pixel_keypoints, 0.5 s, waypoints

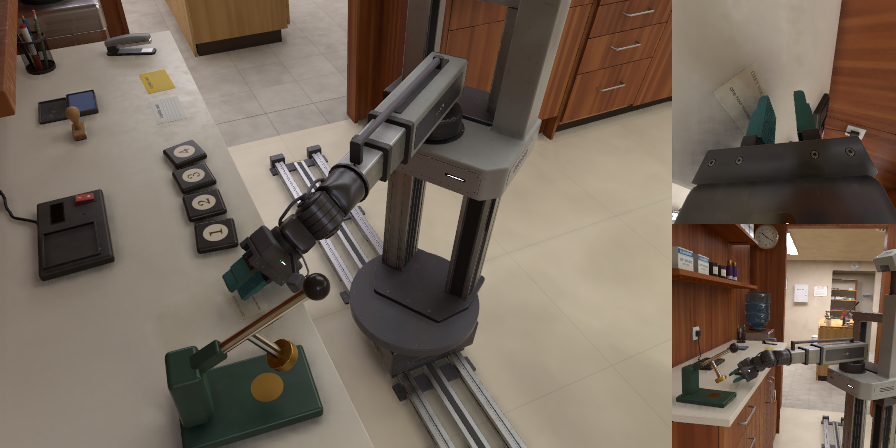R -168 104 925, -76 64 5, -46 -48 -75, 26. Base. Camera 1647, 0 -74 -67

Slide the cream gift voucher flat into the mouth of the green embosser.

R455523501410597502394583502 B500500500
